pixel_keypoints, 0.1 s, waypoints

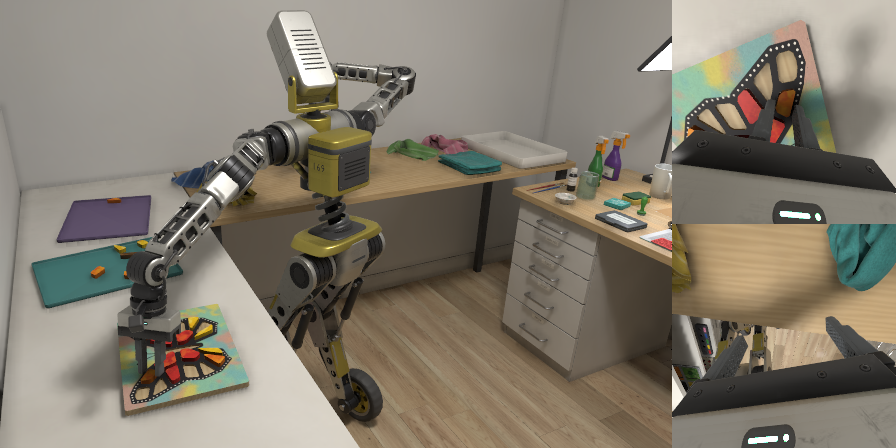R -48 -369 2116, -1 92 39, 68 -28 68, 110. L -372 289 1131, -5 97 23, -98 -9 17, 25. Base. Camera 750, 1 -92 -39

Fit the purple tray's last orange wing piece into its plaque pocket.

L313620495304701495326705496 B500500500
